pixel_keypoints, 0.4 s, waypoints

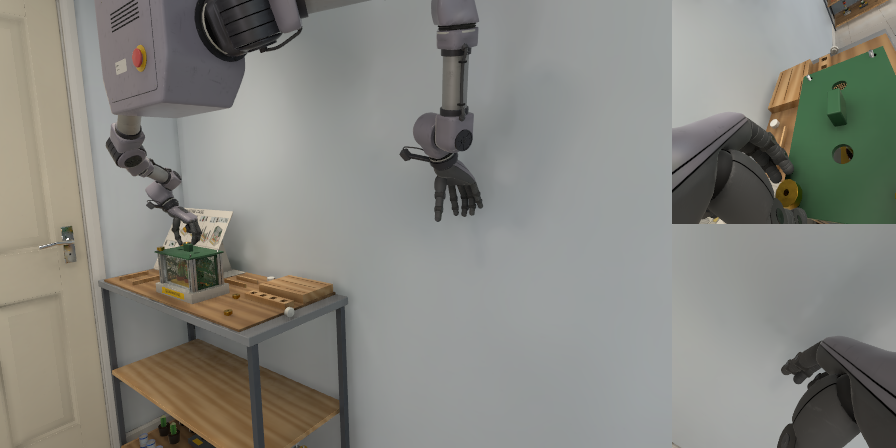R 279 -25 1043, 4 99 14, 66 -13 74, 96, tips 15 -12 123, 26 105 124, 5 106 125, -16 106 122, -40 102 103. L -566 67 1611, 4 99 14, -99 2 14, 35, tips 15 -22 124, 23 -72 125, 5 -72 125, -11 -40 65, -27 -38 59. Base. Camera 453, -4 -99 -14

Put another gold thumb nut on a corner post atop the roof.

R612410500 L347469498342516499359516498t500500500i500500500m500499500r500500501l500500500 B500500500
